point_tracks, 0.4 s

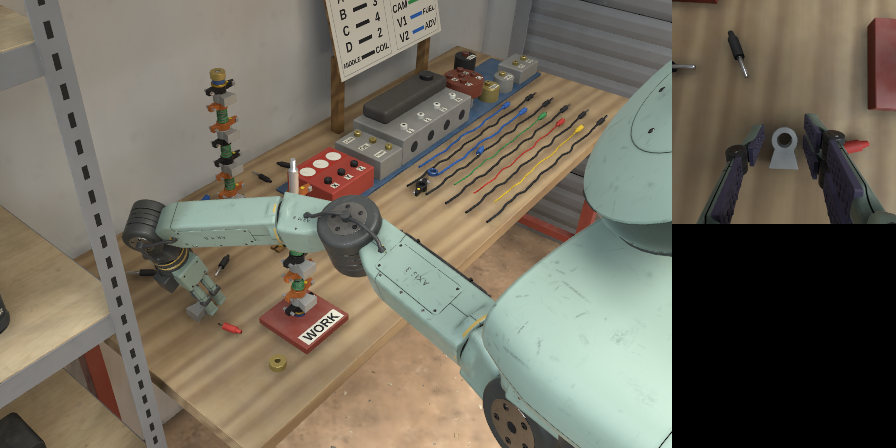R -256 139 1329, 22 55 80, 80 37 -48, 45. Base. Camera 1674, 0 -79 -61
0: (177.6, 263.8, 1.232)
1: (191.3, 287.9, 1.344)
2: (214.9, 302.0, 1.313)
base: (0.000, 0.000, 0.000)

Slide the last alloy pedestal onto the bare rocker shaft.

0: (178.2, 266.4, 1.235)
1: (195.0, 292.5, 1.343)
2: (211.7, 302.3, 1.321)
